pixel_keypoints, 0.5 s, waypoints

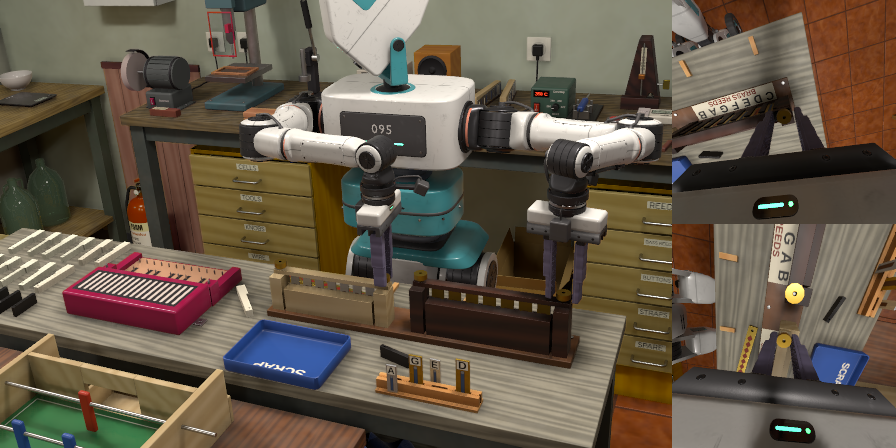R 95 104 1669, 7 91 41, -38 41 -83, 25. L 414 125 1517, 7 91 41, 84 16 -51, 38. Base. Camera 906, -8 -91 -41

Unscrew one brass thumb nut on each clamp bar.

R543495500547572494545580506 L727512500730601508719600493 B500500500
